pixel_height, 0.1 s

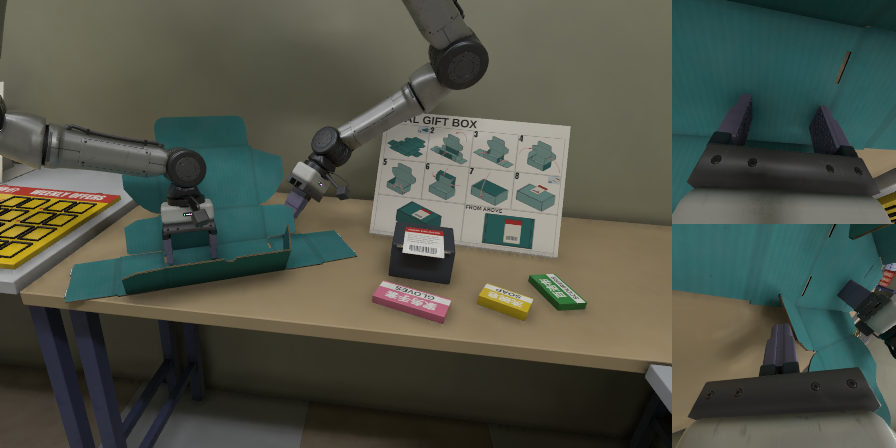R -84 402 934, -50 78 -37, -38 -58 -72, 0. L -269 439 780, 6 98 -16, -94 0 -35, 72. Base. Camera 457, 2 42 91, 100 -5 0

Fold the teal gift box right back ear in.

R286210066507512495500 L190256010498501499501 B500500500
